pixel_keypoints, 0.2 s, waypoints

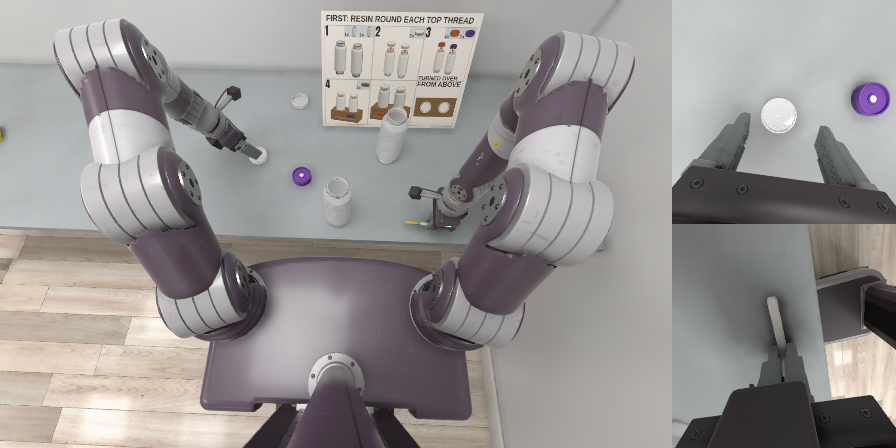R 262 0 808, -5 36 93, -11 92 -37, 8. L -249 -222 828, 30 11 95, 67 69 -29, 76. Base. Head 2 68. Camera 768, 0 -37 -93

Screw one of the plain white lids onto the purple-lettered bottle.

R612472501595494498595504502 L379353500418396502398365500 B500500500
